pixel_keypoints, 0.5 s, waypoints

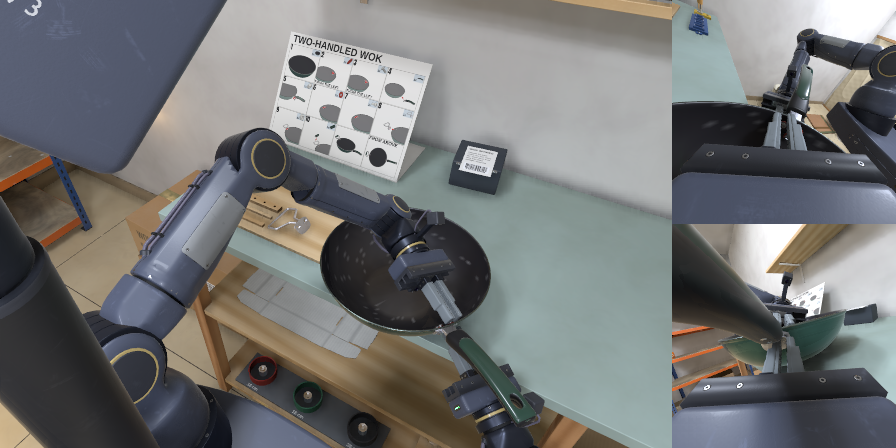R 202 191 804, -35 -81 48, 90 -15 40, 7. L 196 155 806, 42 76 -50, -82 7 -57, 8. Base. Camera 746, 0 -74 -67

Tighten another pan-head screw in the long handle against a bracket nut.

R651768500611666501621661498 L581550504605639511617632491 B500500500
